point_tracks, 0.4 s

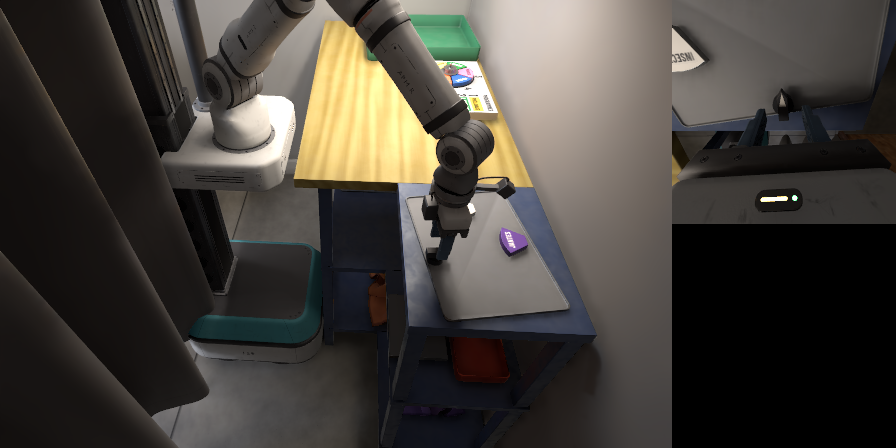R 202 37 802, 0 70 71, 3 71 -70, 48. Base. Camera 1517, 0 -70 -72
0: (450.7, 195.8, 0.716)
1: (435.0, 229.1, 0.826)
2: (442.2, 255.1, 0.779)
base: (0.000, 0.000, 0.000)

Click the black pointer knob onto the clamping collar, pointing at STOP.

0: (450.5, 196.5, 0.719)
1: (435.0, 229.7, 0.828)
2: (442.2, 255.6, 0.781)
